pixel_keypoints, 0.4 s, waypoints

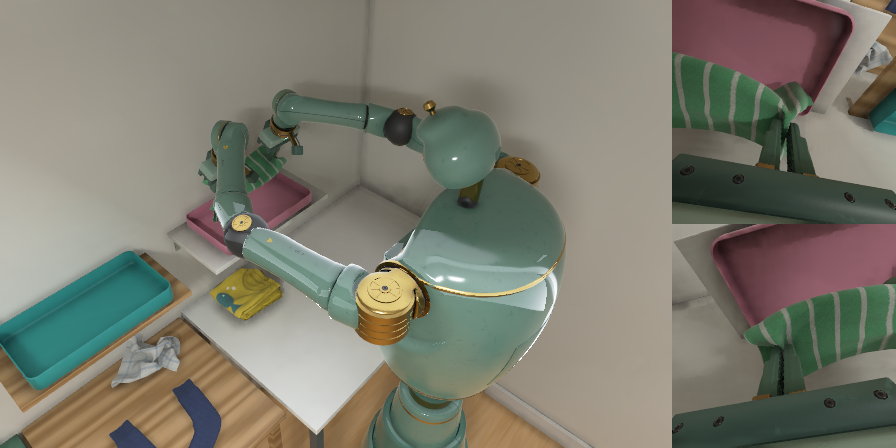R -187 -198 1479, -33 48 81, -66 50 -56, 3. L -317 -102 1370, -34 48 81, -66 50 -56, 9. Base. Camera 2106, 1 -74 -67

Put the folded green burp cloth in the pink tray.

R443363512434399510431402513 L387409514377448515383443511 B500500500
